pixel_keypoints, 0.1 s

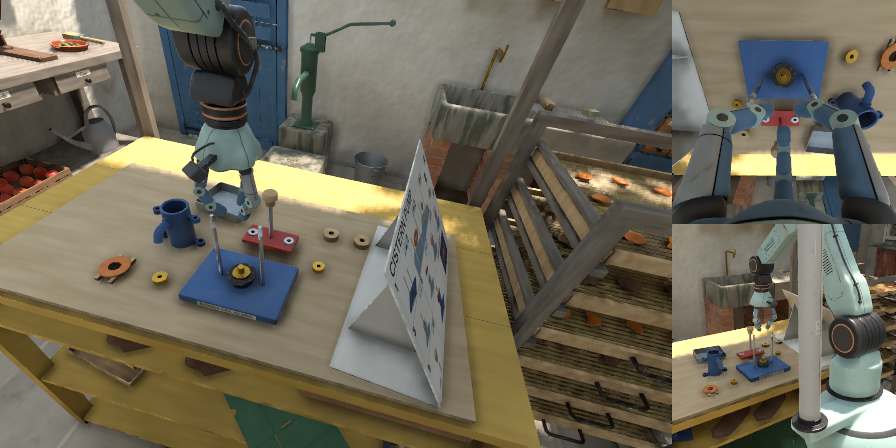R -172 -30 533, -11 77 63, -74 -49 47, 28, tips 0 -22 146, 19 11 146, -19 11 146. Base. Camera 547, 11 -77 -63

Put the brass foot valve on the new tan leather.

R392408529408510523390488527t500500500i500500500m500500500 B500500500
